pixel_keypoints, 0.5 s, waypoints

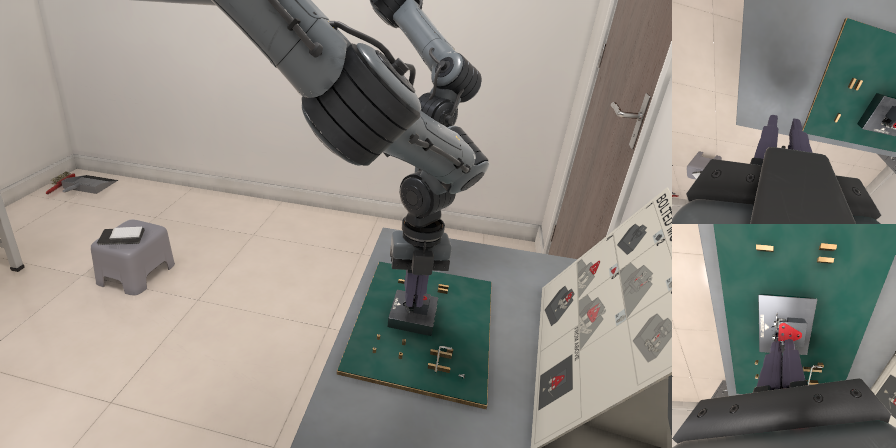R 139 130 919, -3 87 49, 100 3 0, 6. L 188 -35 1111, -3 87 49, -22 47 -85, 20. Base. Camera 629, 3 -87 -49

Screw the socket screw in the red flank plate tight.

R578517507568599516574607498 L592397500
